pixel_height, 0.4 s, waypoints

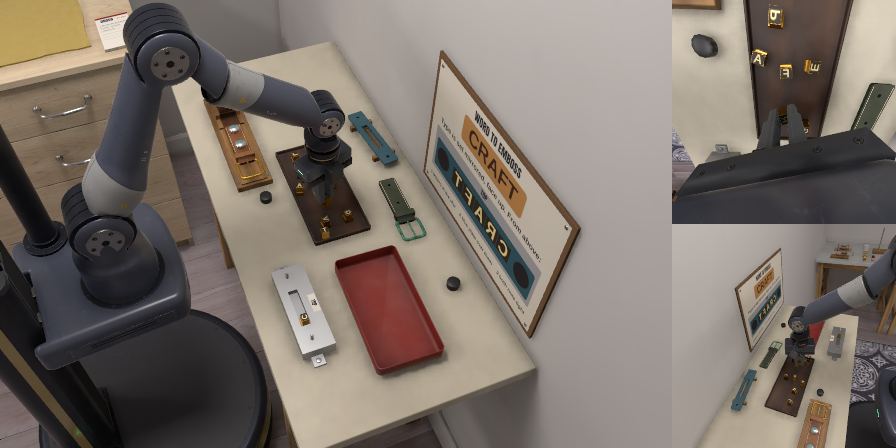R -29 1061 923, 0 100 0, 77 0 63, 13. Base. Camera 1117, 0 78 62, 100 0 0

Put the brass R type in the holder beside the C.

R318214087500512500494 B500500500
